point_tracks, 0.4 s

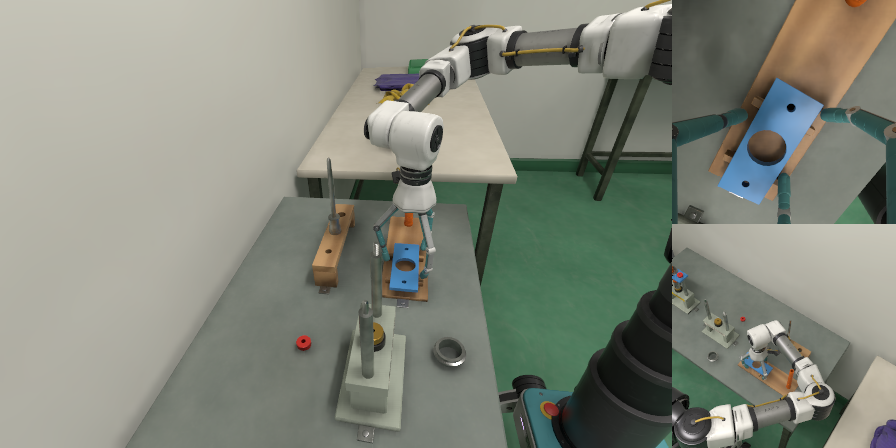R 170 78 796, 8 82 57, 97 6 -21, 94, tips 0 -53 199, 46 27 199, -46 27 199. Base. Camera 560, -7 -82 -57
0: (412.4, 213.5, 0.728)
1: (384.5, 255.7, 0.809)
2: (436.0, 259.7, 0.784)
3: (0.000, -0.053, 0.199)
4: (0.046, 0.027, 0.199)
5: (-0.046, 0.027, 0.199)
base: (0.000, 0.000, 0.000)

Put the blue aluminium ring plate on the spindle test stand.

0: (412.5, 213.7, 0.728)
1: (386.9, 256.0, 0.808)
2: (433.5, 259.6, 0.786)
3: (0.000, -0.048, 0.199)
4: (0.041, 0.024, 0.199)
5: (-0.042, 0.024, 0.199)
